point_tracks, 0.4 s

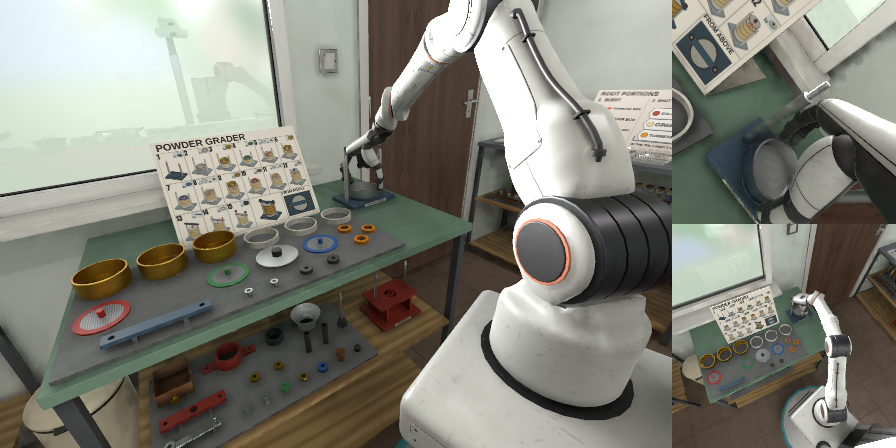R 96 -143 1056, 16 84 52, -76 -23 61, 108, tips 21 2 176, 34 131 178, 9 132 178, -14 57 93, -30 55 83. Base. Camera 392, -6 -90 -43
0: (358.4, 148.5, 0.994)
1: (378.2, 184.7, 1.017)
2: (348.1, 179.2, 1.095)
3: (0.021, 0.002, 0.176)
4: (0.034, 0.131, 0.178)
5: (0.009, 0.132, 0.178)
6: (-0.014, 0.057, 0.093)
7: (-0.030, 0.055, 0.083)
base: (0.000, 0.000, 0.000)

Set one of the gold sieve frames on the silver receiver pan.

0: (368.7, 136.5, 0.934)
1: (390.2, 175.4, 0.956)
2: (356.2, 170.1, 1.037)
3: (0.021, -0.001, 0.176)
4: (0.034, 0.134, 0.178)
5: (0.009, 0.134, 0.178)
6: (-0.014, 0.057, 0.094)
7: (-0.030, 0.055, 0.084)
